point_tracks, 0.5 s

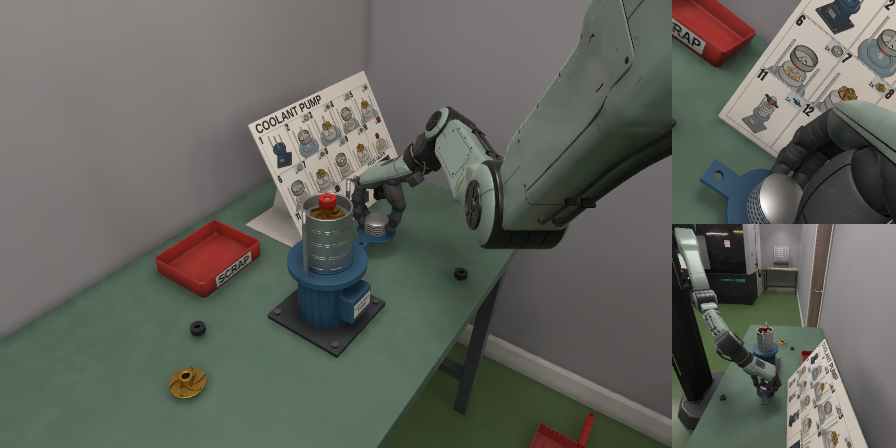R 88 -7 1054, -1 82 57, -82 -34 47, 42, tips 20 25 149, 31 87 150, 8 86 150, -14 51 68. Camera 678, 1 -82 -58
0: (380.0, 169.9, 0.986)
1: (389.1, 224.7, 1.040)
2: (364.3, 215.0, 1.069)
3: (0.020, 0.025, 0.149)
4: (0.031, 0.087, 0.150)
5: (0.008, 0.086, 0.150)
6: (-0.014, 0.051, 0.068)

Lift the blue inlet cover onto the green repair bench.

0: (378.5, 187.9, 1.007)
1: (384.4, 239.2, 1.065)
2: (366.0, 231.6, 1.087)
3: (0.022, 0.050, 0.142)
4: (0.030, 0.072, 0.147)
5: (0.008, 0.074, 0.146)
